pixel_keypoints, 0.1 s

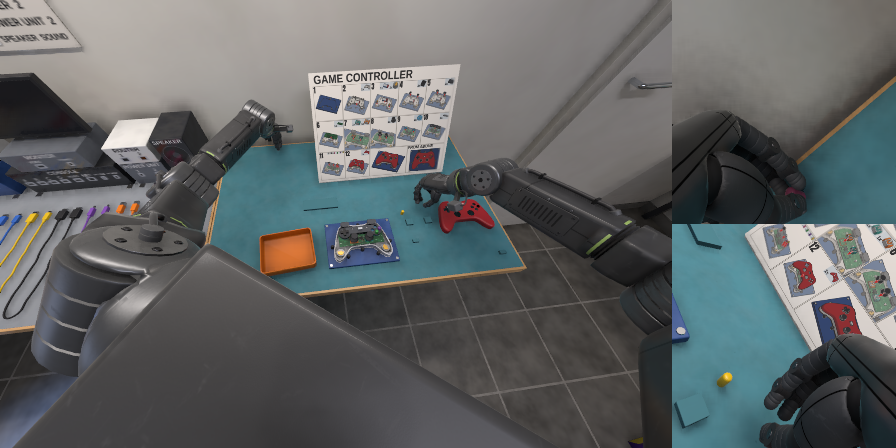R 247 -63 639, 0 52 85, -60 -68 42, 9, tips 12 28 104, 20 50 105, 6 50 105, -8 33 56, -18 33 50. L -210 -281 810, 0 52 85, 12 85 -52, 2, tips 13 -32 104, 20 -45 105, 5 -48 105, -8 -34 53, -18 -33 49. Base. Head 29 59. Camera 566, 0 -52 -86

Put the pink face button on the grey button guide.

R601420500590471497580460503t500500500i500500500m500500500r500500500l500500500 L433335493441383497442380490t500498500i500501500m500501500r500500500l499500501 B500500500
